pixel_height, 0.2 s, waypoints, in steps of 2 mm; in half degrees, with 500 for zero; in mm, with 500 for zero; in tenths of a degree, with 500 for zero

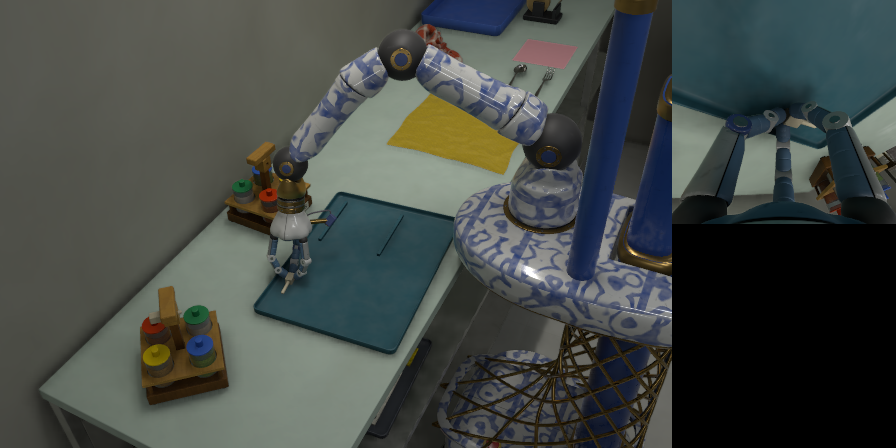R -173 1085 1162, -8 95 -29, -24 -30 -92, 9, tips 0 -6 146, 14 8 147, -14 7 146. Base. Camera 1927, -4 63 77, 100 7 0

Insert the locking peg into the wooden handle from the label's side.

R290266427499501500491i492500497m508500497 B500500500
